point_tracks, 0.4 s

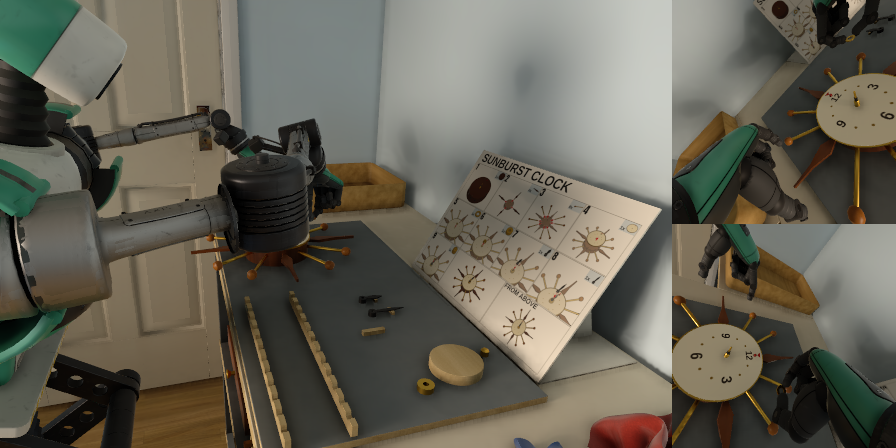R -46 -7 1001, -2 94 34, 35 -31 88, 3, tips 17 34 107, 18 58 108, 6 44 68, -10 41 60, -21 40 54. L -186 -65 1212, -4 94 35, -100 -2 -6, 62, tips 15 6 124, 15 -99 125, 6 -43 74, -10 -40 66, -22 -39 60. Base. Camera 457, 3 -94 -34
0: (314.0, 164.1, 0.961)
1: (311.3, 221.3, 0.991)
2: (315.5, 218.0, 1.011)
3: (0.017, 0.034, 0.107)
4: (0.018, 0.058, 0.108)
5: (0.006, 0.044, 0.068)
6: (-0.010, 0.041, 0.060)
7: (-0.021, 0.040, 0.054)
10: (262.0, 151.4, 1.170)
11: (246.7, 197.3, 1.209)
12: (278.8, 198.0, 1.214)
13: (0.015, 0.006, 0.124)
14: (0.015, -0.099, 0.125)
15: (0.006, -0.043, 0.074)
16: (-0.010, -0.040, 0.066)
17: (-0.022, -0.039, 0.060)
base: (0.000, 0.000, 0.000)

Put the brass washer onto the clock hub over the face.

0: (280.3, 157.9, 1.015)
1: (279.6, 212.0, 1.047)
2: (282.6, 209.3, 1.065)
3: (0.018, 0.036, 0.105)
4: (0.018, 0.055, 0.107)
10: (262.0, 151.5, 1.170)
11: (246.7, 197.4, 1.209)
12: (278.8, 198.0, 1.214)
13: (0.015, 0.005, 0.124)
15: (0.006, -0.044, 0.075)
17: (-0.021, -0.039, 0.060)
